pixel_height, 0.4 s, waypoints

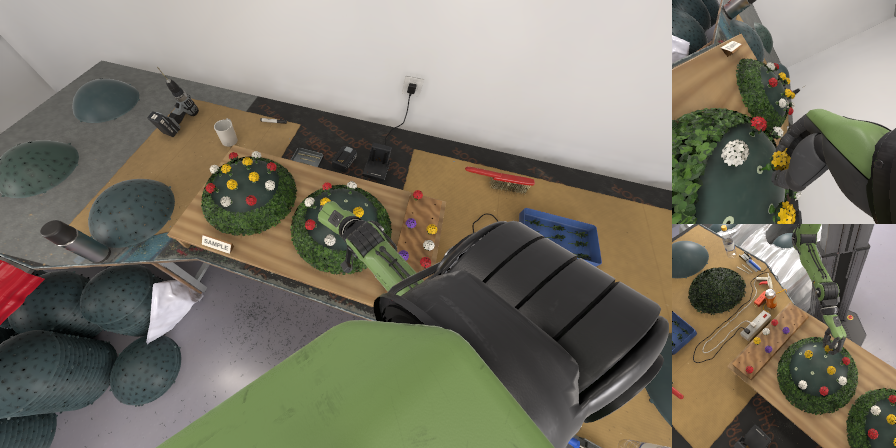R -1 691 416, 15 84 53, -83 -19 53, 24, tips 14 26 125, 24 65 126, 7 64 125, -10 40 64. Head -33 60. Camera 940, 0 87 50, 100 0 0

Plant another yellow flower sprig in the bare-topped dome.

R335218244499500500484t500503500i500498500m500499500r500500500 E501500
